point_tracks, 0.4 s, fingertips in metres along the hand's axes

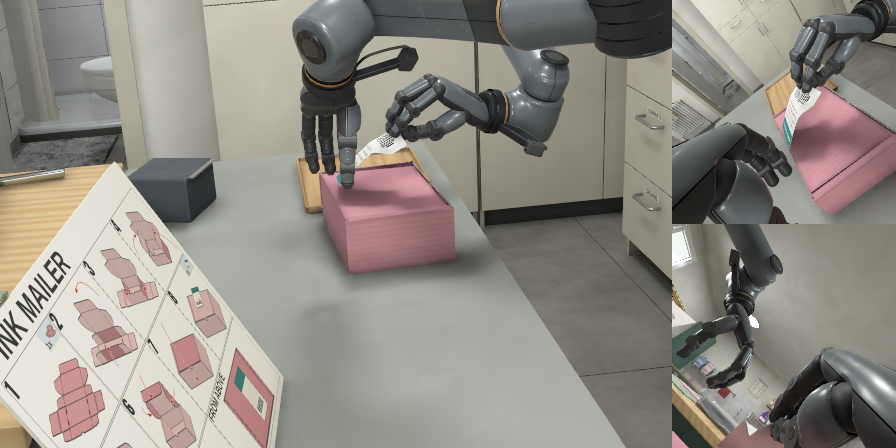R 90 -134 1426, -86 52 0, -44 -73 -52, 0, tips 17 41 122, 24 51 124, 6 51 124, -12 46 120. L 9 -72 1292, 8 94 33, 17 32 -93, 50, tips 16 -13 124, 27 -80 124, 6 -80 125, -16 -81 121. Base. Camera 1321, -7 -94 -35
0: (469.4, 86.4, 1.427)
1: (400.5, 134.9, 1.432)
2: (394.8, 124.0, 1.421)
3 thumb: (0.017, 0.041, 0.122)
4 index: (0.024, 0.051, 0.124)
5 middle: (0.006, 0.051, 0.124)
6 ring: (-0.012, 0.046, 0.120)
10: (334.5, 76.4, 1.252)
11: (346.5, 175.2, 1.260)
12: (337.0, 160.8, 1.325)
13 thumb: (0.016, -0.013, 0.124)
14 index: (0.027, -0.080, 0.124)
15 middle: (0.006, -0.080, 0.125)
16 ring: (-0.016, -0.081, 0.121)
base: (0.000, 0.000, 0.000)

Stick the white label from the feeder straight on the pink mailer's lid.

0: (473.1, 90.3, 1.432)
1: (404.3, 138.4, 1.435)
2: (399.6, 128.4, 1.422)
3 thumb: (0.021, 0.057, 0.116)
4 index: (0.023, 0.038, 0.118)
5 middle: (0.006, 0.045, 0.121)
6 ring: (-0.013, 0.045, 0.119)
10: (334.5, 76.5, 1.252)
11: (346.5, 175.2, 1.260)
12: (337.0, 160.8, 1.325)
14 index: (0.026, -0.080, 0.124)
16 ring: (-0.016, -0.080, 0.121)
